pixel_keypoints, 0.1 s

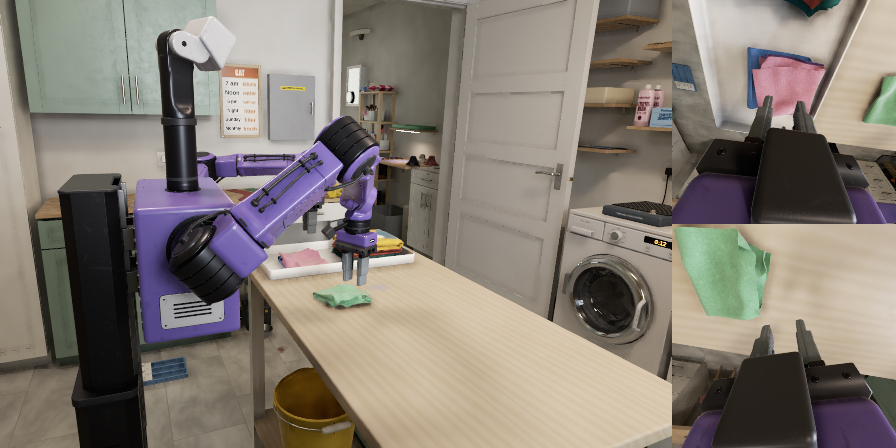R 47 136 1161, -3 97 24, 75 18 -63, 34. L -87 14 1515, -2 97 24, 40 23 -89, 32. Base. Camera 1357, 2 -97 -24

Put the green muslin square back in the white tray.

R518513529509576529522584530 L473451500 B500500500
